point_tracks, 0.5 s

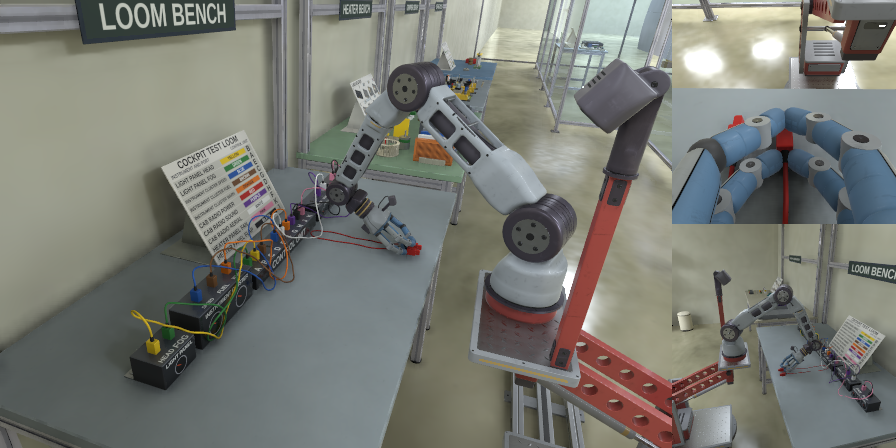R 208 62 1367, 76 65 6, -29 41 -86, 0, tips 18 -5 147, 18 7 147, -18 9 147, -18 -8 147. Base. Camera 679, 4 -90 -44
0: (375.0, 217.4, 1.360)
1: (406.5, 242.5, 1.375)
2: (405.4, 245.6, 1.358)
3: (0.018, -0.005, 0.147)
4: (0.018, 0.007, 0.147)
5: (-0.018, 0.009, 0.147)
6: (-0.018, -0.008, 0.147)
base: (0.000, 0.000, 0.000)

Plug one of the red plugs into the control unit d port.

0: (374.2, 209.1, 1.350)
1: (405.9, 234.4, 1.366)
2: (404.9, 237.4, 1.348)
3: (0.018, 0.009, 0.141)
4: (0.018, -0.012, 0.138)
5: (-0.018, -0.011, 0.138)
6: (-0.018, 0.010, 0.138)
